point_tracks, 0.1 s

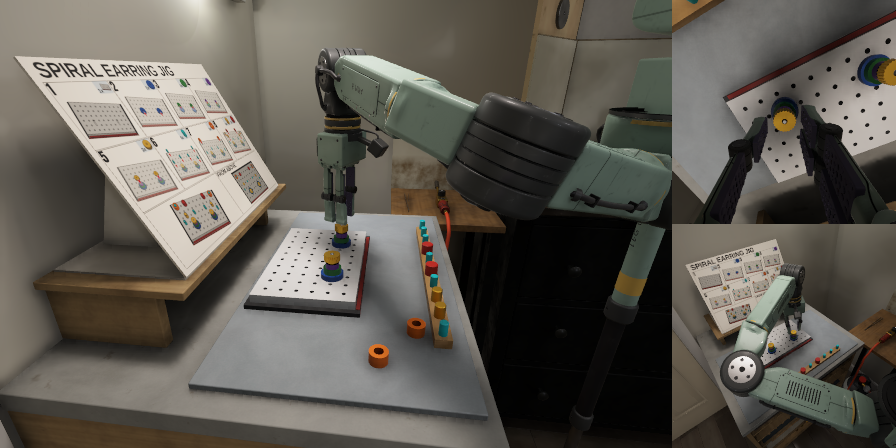R 13 -27 700, 1 92 38, -56 32 -77, 34. Base. Camera 345, -1 -92 -38
0: (341.6, 145.7, 0.654)
1: (349.1, 204.9, 0.721)
2: (333.7, 213.2, 0.679)
base: (0.000, 0.000, 0.000)

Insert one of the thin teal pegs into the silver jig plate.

0: (358.5, 139.9, 0.639)
1: (362.5, 202.0, 0.700)
2: (353.0, 208.2, 0.669)
